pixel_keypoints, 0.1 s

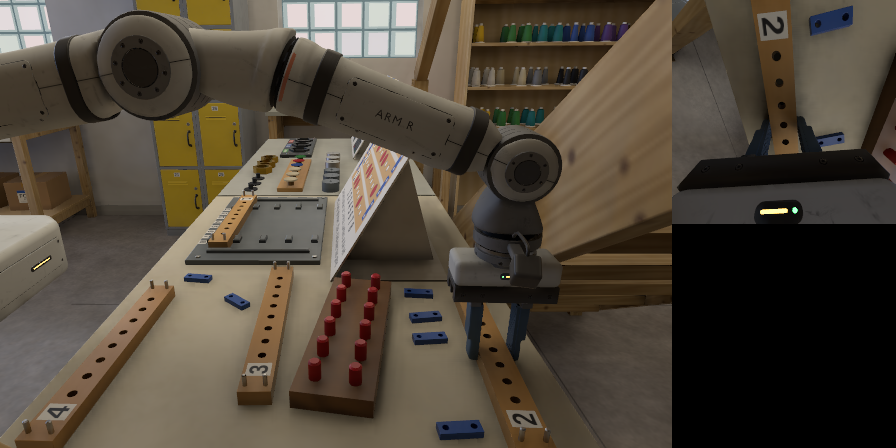R 187 147 544, 1 94 35, -100 -1 6, 36. Camera 348, -1 -94 -35

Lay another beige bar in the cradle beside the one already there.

R666538496674676497635675496
